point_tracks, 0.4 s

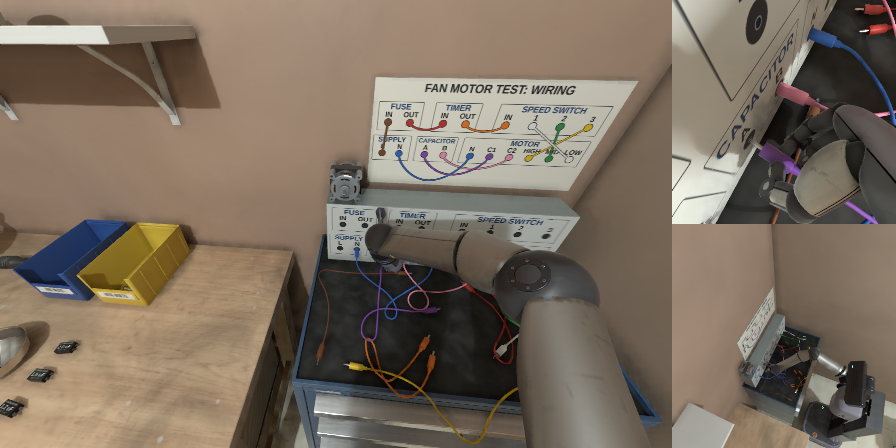R 126 103 729, -34 22 91, 88 43 22, 1, tips 15 30 90, 15 49 91, 6 38 52, -8 36 47. Base. Head 6 38. Camera 1530, 0 -79 -61
0: (403.7, 254.2, 0.619)
1: (376.1, 257.5, 0.726)
2: (382.2, 260.3, 0.731)
3: (0.015, 0.030, 0.090)
4: (0.015, 0.049, 0.091)
5: (0.006, 0.038, 0.052)
6: (-0.008, 0.036, 0.047)
base: (0.000, 0.000, 0.000)
head: (0.099, 0.661)

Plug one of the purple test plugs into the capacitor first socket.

0: (404.0, 256.3, 0.617)
1: (376.3, 259.3, 0.724)
2: (382.3, 262.1, 0.728)
3: (0.017, 0.042, 0.083)
4: (0.018, 0.037, 0.084)
head: (0.098, 0.661)
